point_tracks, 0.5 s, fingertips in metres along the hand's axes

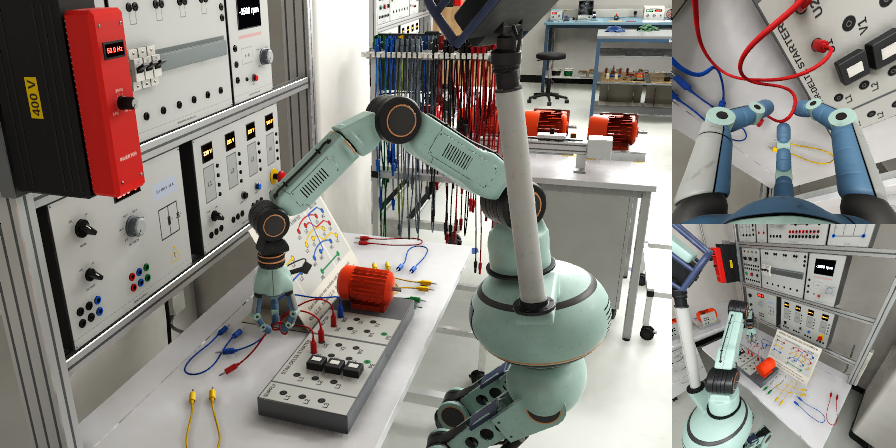R -135 226 1536, 3 93 36, 11 35 -93, 25, tips 0 -22 146, 17 10 146, -18 10 146. Base. Camera 881, -3 -93 -36
0: (271.6, 275.2, 1.493)
1: (274.6, 318.6, 1.557)
2: (275.2, 328.5, 1.515)
3 thumb: (0.000, -0.022, 0.146)
4 index: (0.017, 0.010, 0.146)
5 middle: (-0.018, 0.010, 0.146)
base: (0.000, 0.000, 0.000)

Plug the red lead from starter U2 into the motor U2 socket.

0: (271.0, 267.5, 1.486)
1: (274.0, 310.9, 1.553)
2: (274.7, 321.8, 1.506)
3 thumb: (0.000, -0.023, 0.146)
4 index: (0.020, 0.012, 0.146)
5 middle: (-0.020, 0.011, 0.147)
